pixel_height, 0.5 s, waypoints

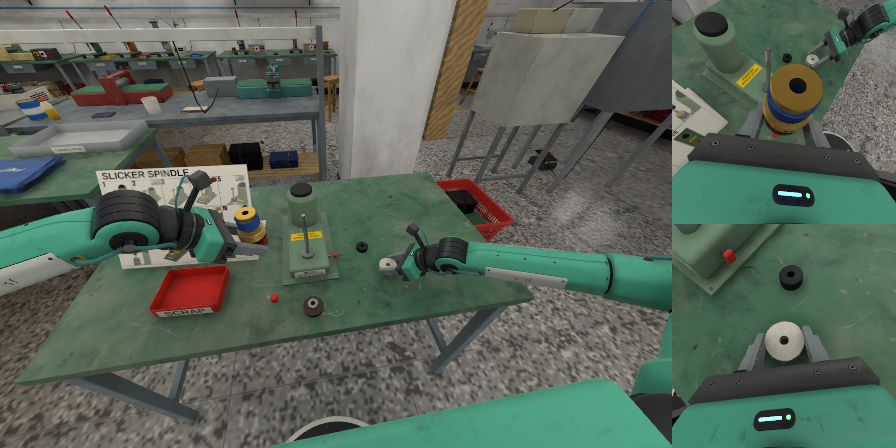R 163 591 445, -57 71 40, 57 -1 82, 53. L -173 367 339, 59 67 44, 59 0 -80, 53. Base. Head -9 43. Camera 609, 0 68 73, 100 0 0

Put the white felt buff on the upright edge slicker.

R386257052500499500490 L254240242500500500490 B500500500
